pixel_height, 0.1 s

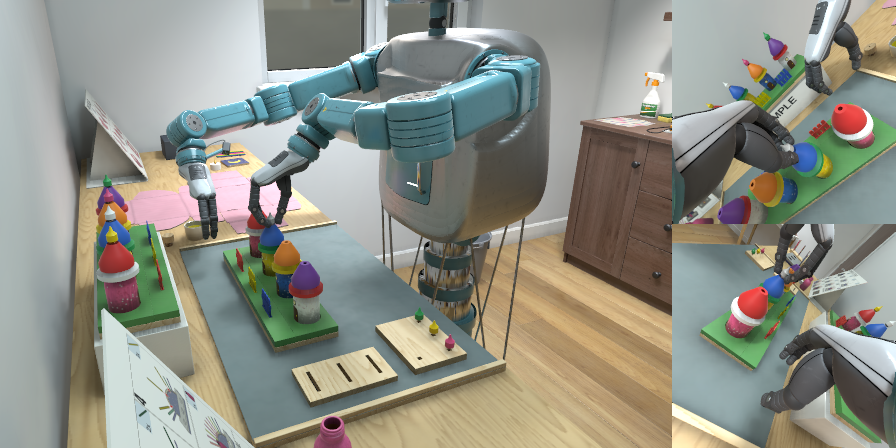R -284 430 1060, 0 100 0, 34 0 -94, 60, tips 15 9 124, 21 84 126, 4 84 125. L -130 372 955, -3 100 -4, 92 4 40, 10, tips 15 -35 125, 22 -61 126, 4 -58 126. Base. Camera 520, 0 37 93, 100 1 0

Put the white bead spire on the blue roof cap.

R207227086500493500501t500500500i500500500m500500500 L271215152500500500510t500506500i500494499m500492500 B500500500
